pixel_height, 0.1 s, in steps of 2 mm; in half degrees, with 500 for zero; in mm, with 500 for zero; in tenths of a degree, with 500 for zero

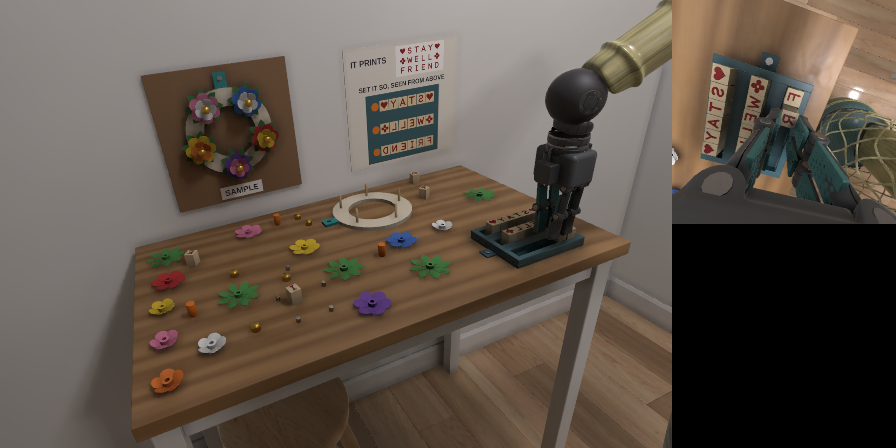R 369 399 693, 0 100 1, 39 1 -92, 19. Base. Camera 1235, -4 46 89, 100 9 0

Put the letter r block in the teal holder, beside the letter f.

R553227413500500500492 B500500500
